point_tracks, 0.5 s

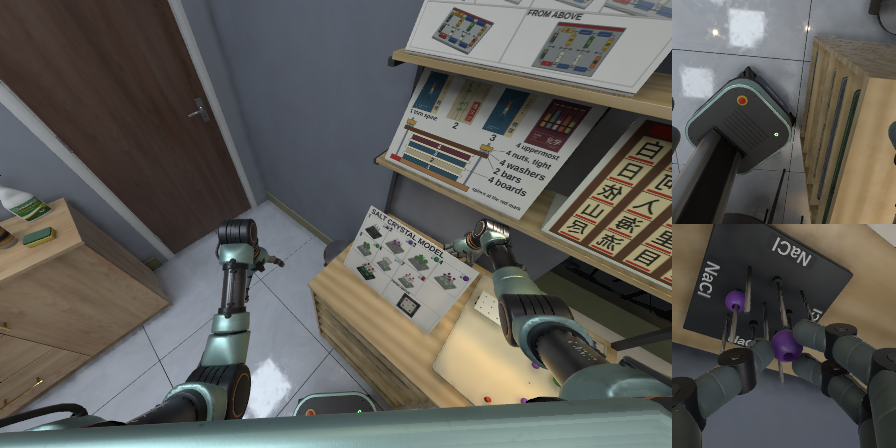R 460 123 889, -4 42 91, -98 -20 5, 11, tips 0 -15 145, 12 14 146, -12 12 147. L -232 176 712, 0 66 75, 65 -57 50, 126, tips 0 75 145, 12 -74 147, -12 -74 147. Base. Camera 1659, 0 -65 -76
0: (468.3, 243.9, 0.780)
1: (454.8, 254.9, 0.888)
2: (447.0, 253.3, 0.890)
3: (0.000, -0.015, 0.145)
4: (0.012, 0.014, 0.146)
5: (-0.012, 0.012, 0.147)
10: (251.4, 258.1, 0.621)
11: (279.9, 263.2, 0.748)
12: (242.5, 295.3, 0.676)
13: (0.000, 0.075, 0.145)
14: (0.012, -0.074, 0.147)
15: (-0.012, -0.074, 0.147)
base: (0.000, 0.000, 0.000)

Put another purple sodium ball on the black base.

0: (467.1, 244.8, 0.785)
1: (452.5, 255.3, 0.893)
2: (447.4, 254.2, 0.895)
3: (0.000, -0.010, 0.144)
4: (0.012, 0.010, 0.145)
5: (-0.012, 0.009, 0.146)
10: (251.3, 258.2, 0.621)
11: (279.9, 263.2, 0.748)
12: (242.5, 295.4, 0.675)
